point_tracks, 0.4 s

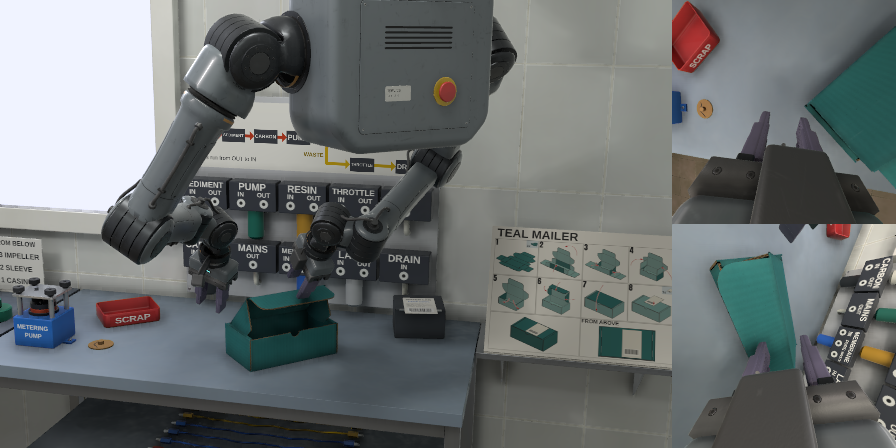R -80 128 1875, -33 62 71, -39 -78 49, 45. L -275 170 1899, -14 78 60, 89 37 -28, 40. Base. Camera 731, 1 -97 -23
0: (315.8, 249.2, 1.790)
1: (303.8, 294.3, 1.859)
2: (292.8, 269.9, 1.892)
10: (213.1, 258.9, 1.827)
11: (221.7, 305.6, 1.891)
12: (198.7, 294.8, 1.908)
base: (0.000, 0.000, 0.000)

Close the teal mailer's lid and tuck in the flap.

0: (315.9, 249.3, 1.791)
1: (303.9, 294.4, 1.860)
2: (292.9, 269.9, 1.892)
10: (217.9, 252.7, 1.918)
11: (234.8, 303.1, 1.948)
12: (220.2, 294.6, 1.991)
